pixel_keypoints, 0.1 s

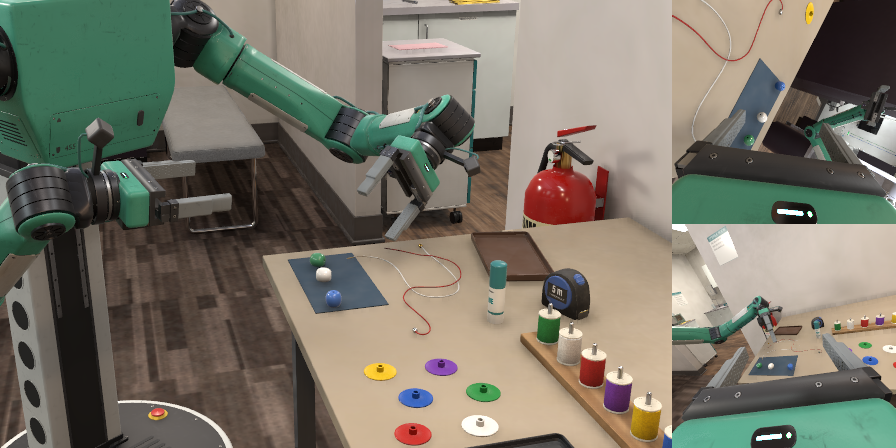R -175 -52 1139, 85 -12 51, 51 41 -76, 110. L 73 -21 1422, -58 75 -32, -41 -61 -68, 110. Camera 1480, -1 -93 -36

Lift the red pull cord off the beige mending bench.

R278455500349414500387469500 L589405499539474511577521516
